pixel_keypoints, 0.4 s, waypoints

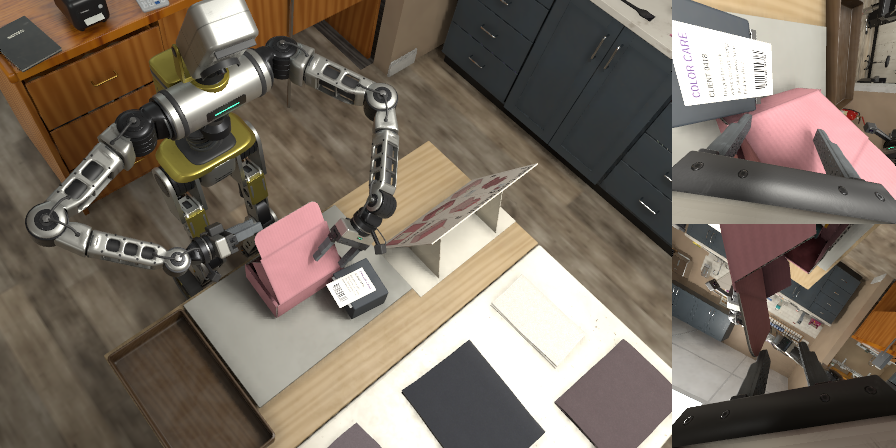R -208 5 1481, 80 -41 44, -53 -15 83, 40. L -15 93 1568, -62 68 39, -68 -22 -69, 86. Base. Camera 1546, 9 -50 -86

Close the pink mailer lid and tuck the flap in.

R378532500425505502417500496 L520508500 B500500500
